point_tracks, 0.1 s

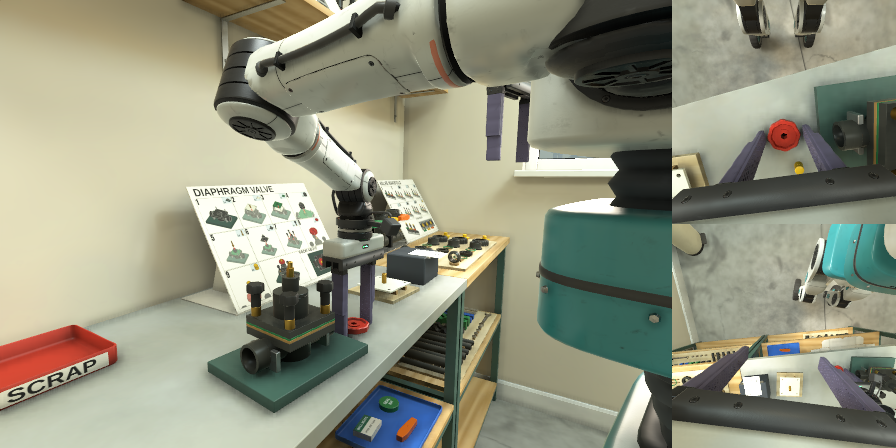R 346 -137 733, 0 99 13, -73 9 -67, 128. L 34 188 693, 0 99 14, -64 10 -76, 68. Base. Camera 1113, 0 -99 -13
0: (511.8, 92.1, 0.717)
1: (522.3, 155.7, 0.783)
2: (491.4, 153.1, 0.683)
10: (353.6, 260.4, 0.677)
11: (338.3, 330.0, 0.660)
12: (366.3, 315.5, 0.727)
base: (0.000, 0.000, 0.000)

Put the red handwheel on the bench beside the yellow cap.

10: (353.6, 260.5, 0.677)
11: (337.4, 330.6, 0.657)
12: (367.2, 315.1, 0.729)
